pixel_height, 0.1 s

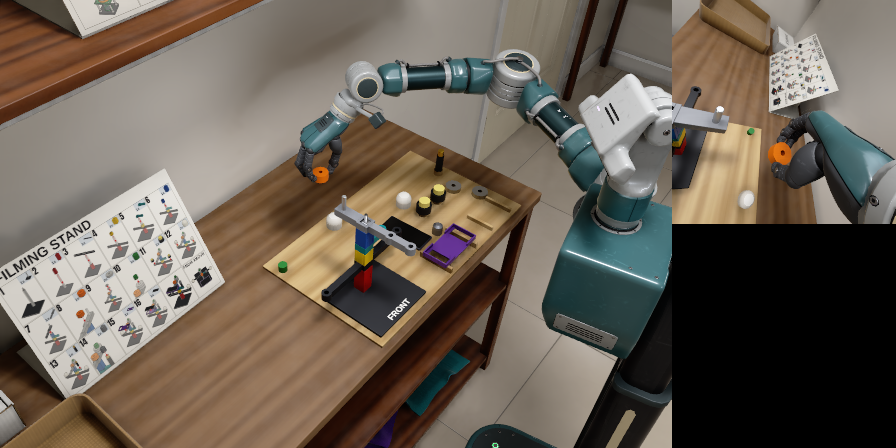R -26 937 1161, 0 100 1, -90 0 -43, 28, tips 15 26 124, 24 68 125, 6 69 125, -10 42 56, -22 41 51. Base. Camera 1179, 0 69 73, 100 -1 0

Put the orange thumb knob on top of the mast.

R329167275499466499485t502526491i498487496m500486495r500502499l500501499 B500500500
